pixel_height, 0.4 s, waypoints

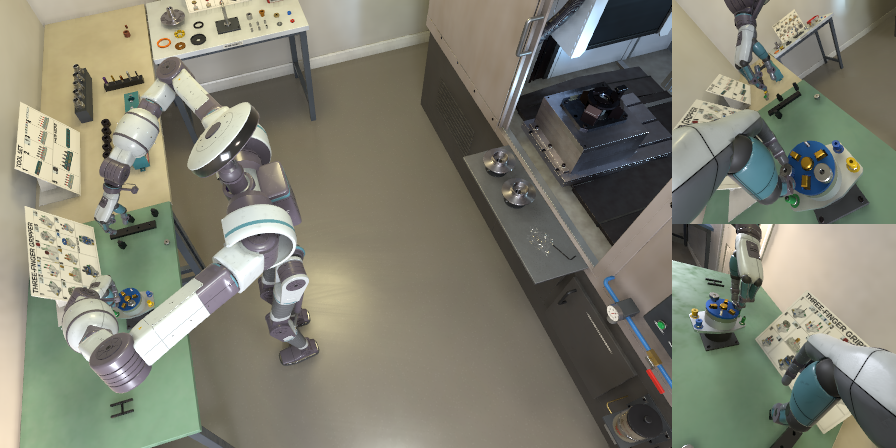R -947 1614 1038, 0 100 0, -64 1 -77, 19, tips 22 30 153, 22 86 155, 9 54 92. L -906 1651 741, -2 100 -1, 29 0 -96, 9, tips 21 -36 153, 24 -76 154, 9 -55 79. Base. Camera 1805, -4 84 53, 100 5 0

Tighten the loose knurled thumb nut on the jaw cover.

R118225191500500500499t500500500i500500500m500500500 L114298153500500500507t500505500i500495500m500500504 B500500500
